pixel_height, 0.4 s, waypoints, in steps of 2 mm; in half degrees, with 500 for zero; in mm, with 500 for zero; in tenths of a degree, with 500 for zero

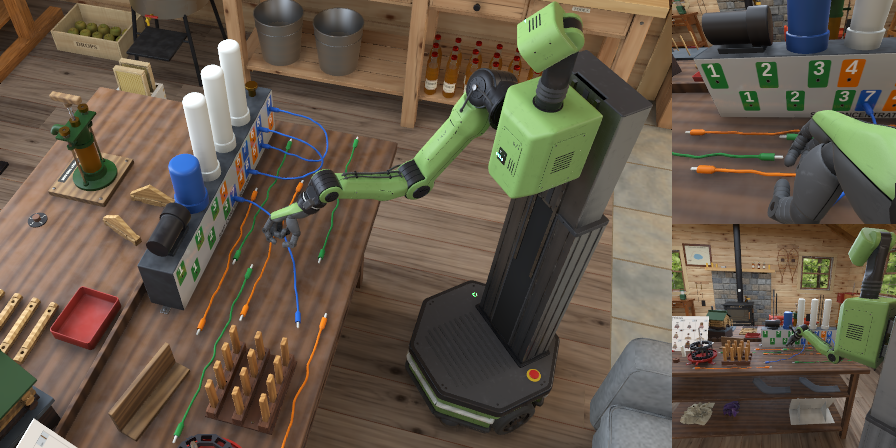R -152 1442 1137, -15 82 -55, -88 14 45, 9, tips 18 30 107, 18 64 108, 7 43 74, -10 40 66. Base. Camera 2345, 0 76 65, 100 0 0

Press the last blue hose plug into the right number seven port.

R293287430512450526500t500500500i500500500m500500500r500501500 B500500500
